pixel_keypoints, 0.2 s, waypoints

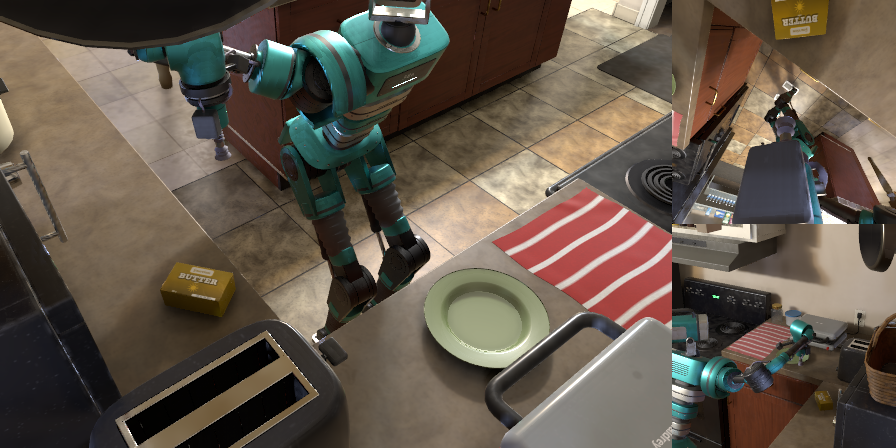R -169 -101 890, 8 77 63, -99 -1 14, 40. Camera 754, 0 -72 -70

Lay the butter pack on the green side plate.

R348333490386445485349440492
